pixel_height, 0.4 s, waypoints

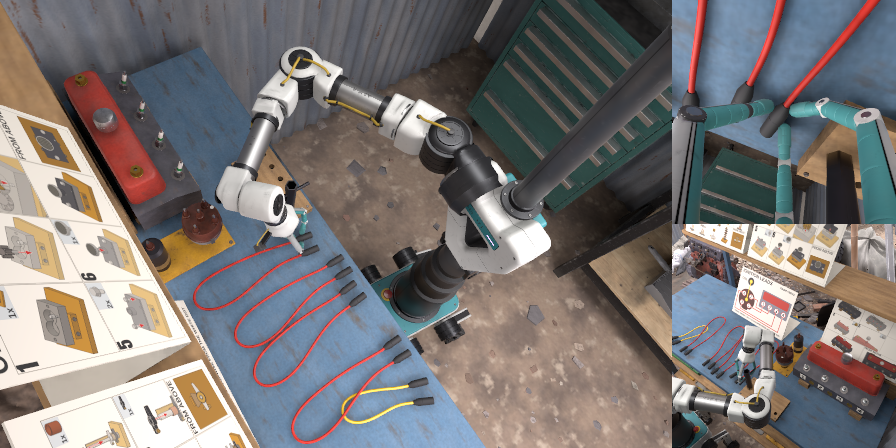R 61 1206 466, 31 95 10, -43 4 90, 20, tips 0 -19 200, 11 7 197, -15 9 200. Camera 1218, 12 91 39, 99 -13 0

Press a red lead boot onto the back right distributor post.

R298237009500500499480t500518493i483489493m522487490
